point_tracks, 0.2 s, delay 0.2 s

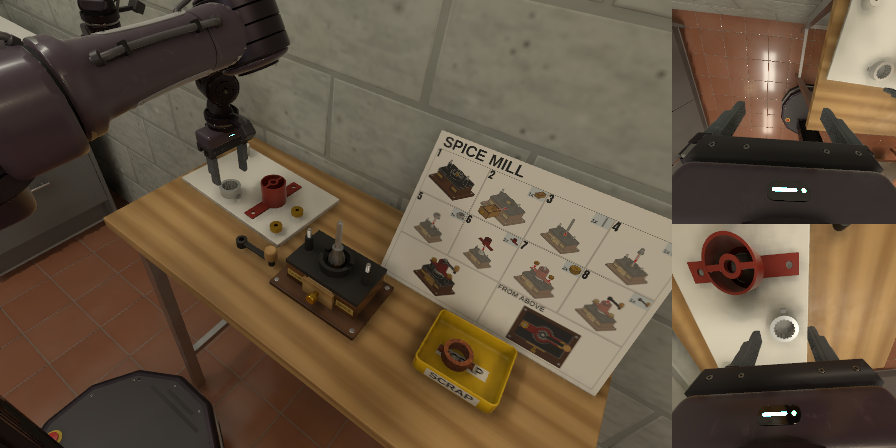R -243 -119 899, -7 73 68, -63 50 -59, 66. L -479 -312 880, -7 72 69, 80 45 -40, 110. Base. Camera 625, 7 -72 -69
0: (222.3, 124.0, 0.817)
1: (243.4, 163.4, 0.925)
2: (213.6, 179.3, 0.874)
10: (103.3, 26.7, 0.798)
11: (139.0, 93.0, 0.855)
12: (104.9, 75.2, 0.906)
base: (0.000, 0.000, 0.000)

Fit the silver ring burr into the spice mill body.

0: (220.2, 131.1, 0.836)
1: (241.5, 168.6, 0.944)
2: (212.2, 184.6, 0.894)
10: (103.4, 26.7, 0.797)
11: (139.1, 93.0, 0.854)
12: (105.0, 75.1, 0.905)
